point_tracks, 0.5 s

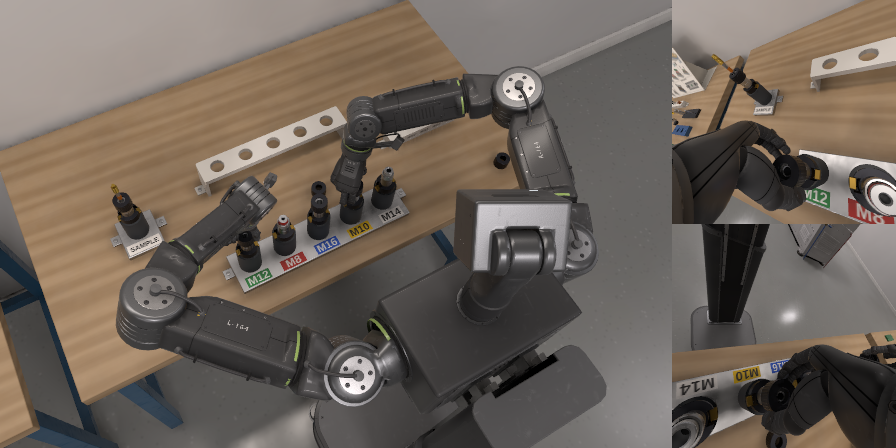R 42 -82 1315, 7 19 98, -38 91 -15, 43, tips 13 11 104, 20 67 105, 5 67 106, -8 34 55, -19 34 49. L -195 24 1248, 25 50 83, 93 11 -35, 43, tips 13 -12 104, 20 -67 105, 5 -67 105, -8 -34 55, -18 -32 50. Base. Camera 1284, 5 -45 -89
0: (351.5, 171.8, 1.198)
1: (359.0, 173.8, 1.320)
2: (348.4, 199.3, 1.311)
3: (0.013, 0.011, 0.104)
4: (0.020, 0.067, 0.105)
5: (0.005, 0.067, 0.106)
6: (-0.008, 0.034, 0.055)
7: (-0.019, 0.034, 0.049)
10: (220.4, 204.6, 1.149)
11: (256.5, 236.2, 1.237)
12: (230.7, 232.7, 1.259)
13: (0.013, -0.012, 0.104)
14: (0.020, -0.067, 0.105)
15: (0.005, -0.067, 0.105)
16: (-0.008, -0.034, 0.055)
17: (-0.018, -0.032, 0.050)
base: (0.000, 0.000, 0.000)

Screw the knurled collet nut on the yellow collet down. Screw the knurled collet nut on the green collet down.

0: (361.1, 173.0, 1.197)
1: (352.2, 173.1, 1.320)
2: (355.9, 200.5, 1.310)
7: (-0.018, 0.034, 0.048)
10: (219.6, 213.5, 1.138)
11: (256.3, 230.1, 1.243)
12: (229.3, 240.2, 1.249)
15: (0.005, -0.066, 0.105)
17: (-0.017, -0.032, 0.049)
